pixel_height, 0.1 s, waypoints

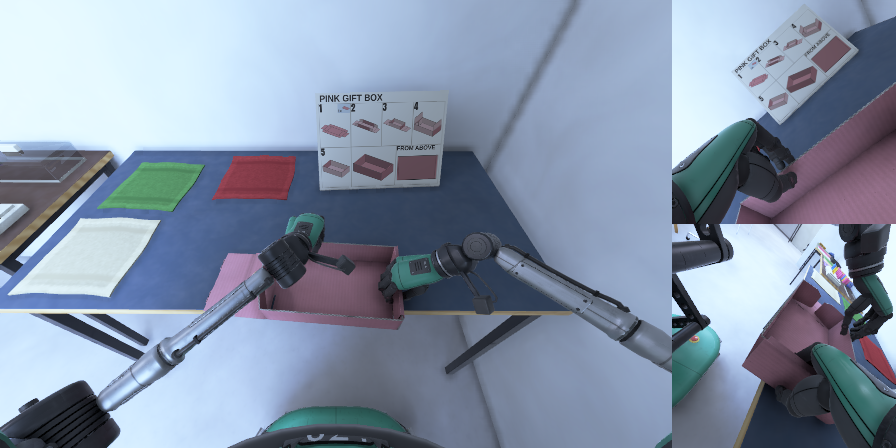R 148 554 266, -5 100 1, -100 -5 5, 4, tips 16 47 122, 21 65 124, 4 65 124, -12 65 121, -28 65 109. L -45 494 387, 5 94 34, -16 34 -92, 8, tips 15 -31 124, 22 -54 127, 5 -55 123, -13 -54 120, -27 -56 109. Base. Head 0 44. Camera 575, 0 74 67, 100 0 0

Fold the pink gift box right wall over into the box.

R398297022500499500496t503522487i500486496m501494499r500497499l500499500 L317235103501500500533t500516500i499478498m500482502r500480501l500483501 B500500500 E501499
